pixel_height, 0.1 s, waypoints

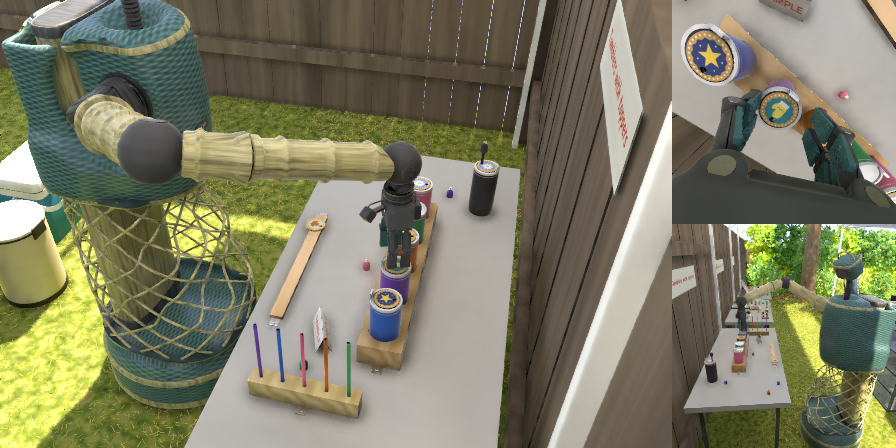R 125 952 1082, 0 100 -1, -15 1 99, 65. Base. Camera 1147, 0 63 78, 100 1 0

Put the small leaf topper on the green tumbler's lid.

R390241206500488500500 B500500500
